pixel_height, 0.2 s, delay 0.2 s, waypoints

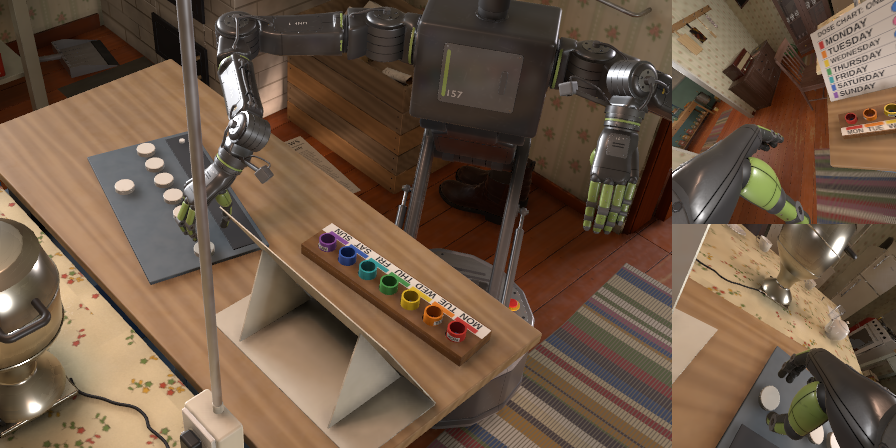R -210 1184 1297, 0 100 1, -87 0 -50, 50, tips 15 14 124, 24 79 126, 6 80 125, -10 40 66, -21 39 59. L 493 977 1163, 0 100 0, 26 0 96, 96, tips 15 12 123, 21 -106 124, 4 -106 125, -13 -107 122, -28 -104 102. Base. Camera 1262, 3 67 74, 100 -4 0

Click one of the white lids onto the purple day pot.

R199234058500505500501t500499500i500501500m500500500r500500500l500500500 L592202285500500500500 B500500500
